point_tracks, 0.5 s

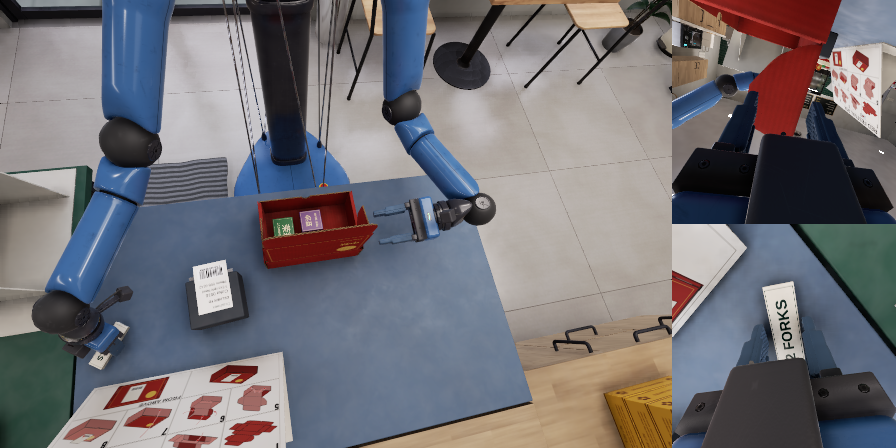R -525 277 717, -23 56 79, -91 -41 3, 40. L 106 8 730, -98 19 7, 17 97 -19, 56. Base. Camera 843, 11 -31 -94
0: (85.5, 328.0, 0.621)
1: (118.5, 348.9, 0.716)
2: (95.1, 338.0, 0.717)
10: (431.7, 216.7, 0.721)
11: (383.6, 242.4, 0.723)
12: (377.1, 210.8, 0.737)
base: (0.000, 0.000, 0.000)

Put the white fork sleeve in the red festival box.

0: (78.3, 322.6, 0.595)
1: (110.2, 343.6, 0.689)
2: (92.7, 335.4, 0.690)
10: (431.7, 216.7, 0.721)
11: (383.6, 242.3, 0.723)
12: (377.1, 210.8, 0.737)
